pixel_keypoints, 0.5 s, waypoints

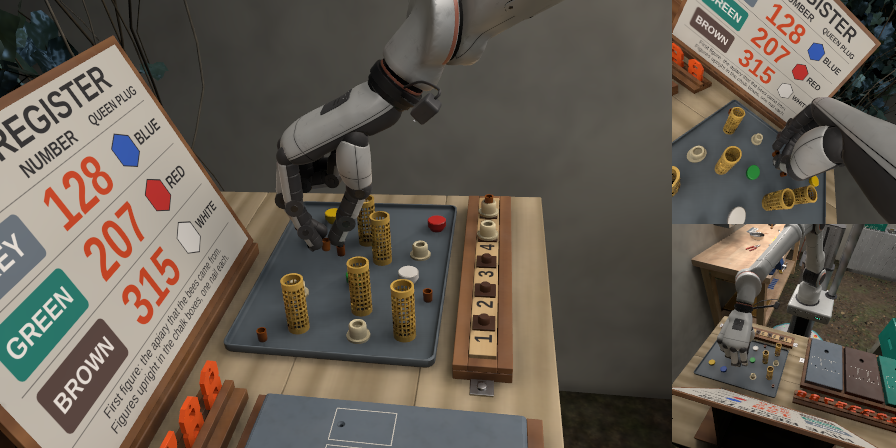R -14 9 853, 1 86 51, -99 -6 13, 3, tips 21 52 177, 34 77 178, 9 75 177, -14 58 87, -30 57 78. Camera 498, -9 -86 -50

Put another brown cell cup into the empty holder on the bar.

R559306475563445477549442481t501503499i500497499m500500500r500500500l500500500
